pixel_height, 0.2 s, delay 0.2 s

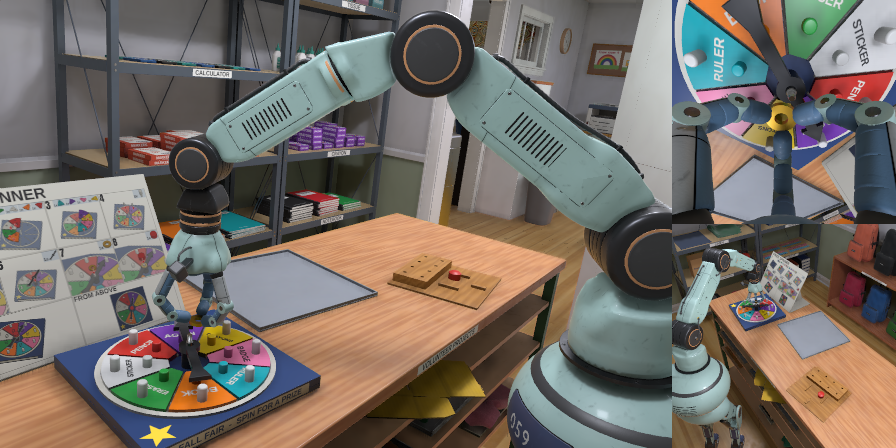R -177 401 788, 0 100 0, -82 0 57, 22, tips 0 -21 133, 16 8 132, -16 8 132. Base. Camera 502, 3 27 96, 100 -10 0

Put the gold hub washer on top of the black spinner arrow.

R189328088499501501486t500504497i496497497m504498498
